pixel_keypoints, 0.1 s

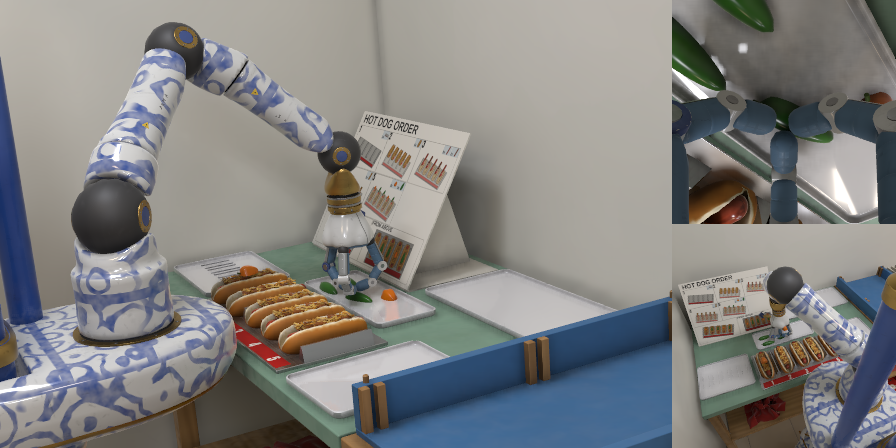R 32 121 1943, 10 97 23, 71 9 -70, 10, tips 0 -14 131, 10 6 130, -10 6 130. Base. Camera 609, -9 -97 -24

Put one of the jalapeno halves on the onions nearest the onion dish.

R511503500511599501526603499t500498502i504502502m496502503 B500500500
